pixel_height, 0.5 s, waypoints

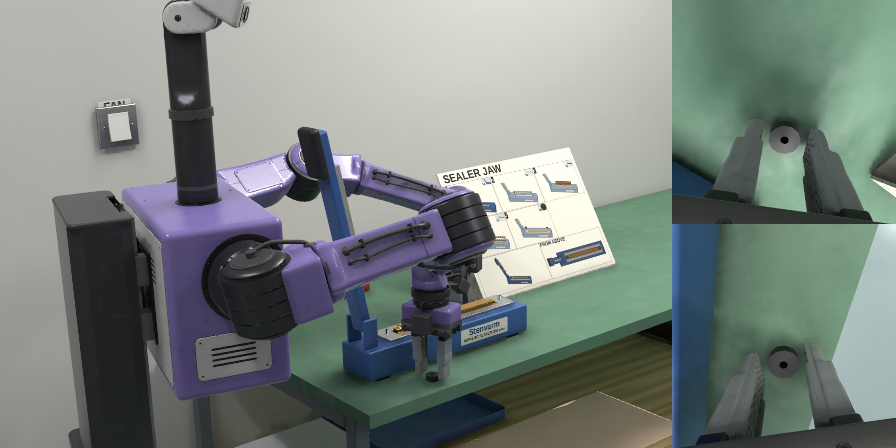R 138 712 1696, 0 100 0, 84 0 -54, 34. L 224 711 2025, -1 100 -1, 45 1 89, 34. Base. Camera 736, -1 25 97, 100 5 0

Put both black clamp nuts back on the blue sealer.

R432370020500500500479 L458307018500500500479 B500500501
